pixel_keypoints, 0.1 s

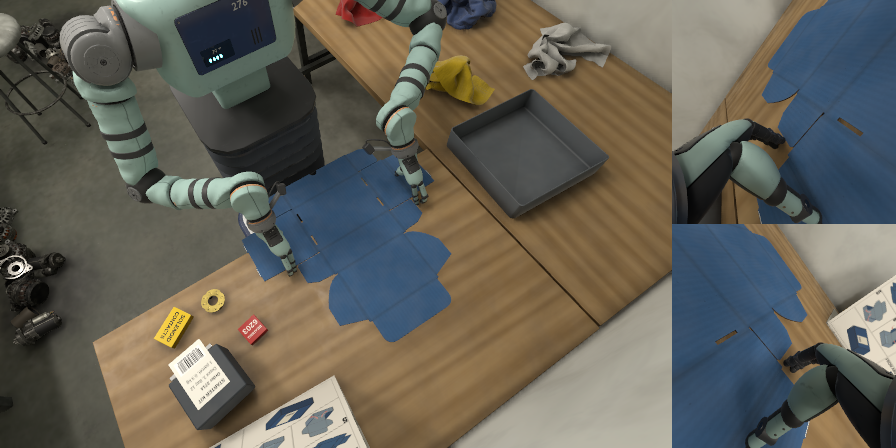R -132 75 929, -5 40 91, 54 78 -32, 81, tips 13 -11 103, 18 88 105, 3 90 105. L 190 -96 993, 7 34 94, -53 -78 32, 81, tips 12 10 103, 18 -86 105, 3 -89 105. Base. Camera 1710, -6 -45 -89

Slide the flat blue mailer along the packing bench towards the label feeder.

R432525494427528495447576495t501500500i500501500m500500500 L568419496552430496574473496t500500500i500495498m500500500 B500500500
